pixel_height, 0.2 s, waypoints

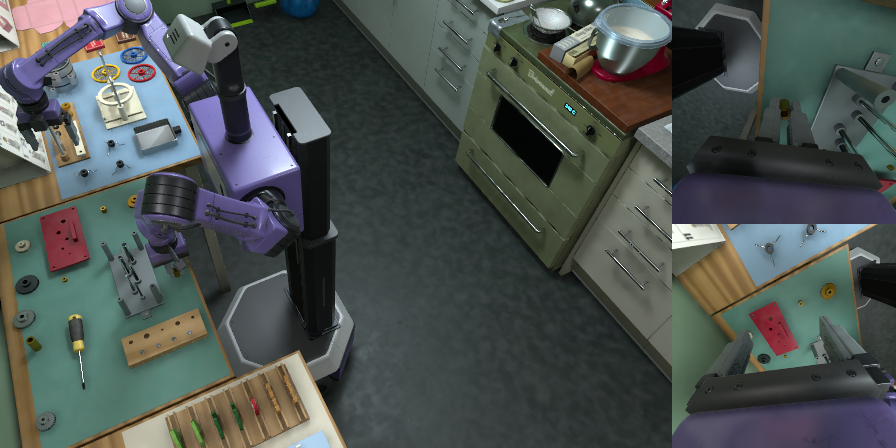R -740 1048 1082, 0 100 0, 98 0 20, 94. L -422 1271 820, 0 100 0, -90 0 -44, 15. Base. Camera 1309, 1 79 61, 100 -1 0

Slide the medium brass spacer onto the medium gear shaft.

R054141261 L150256111500499500485 B500500500
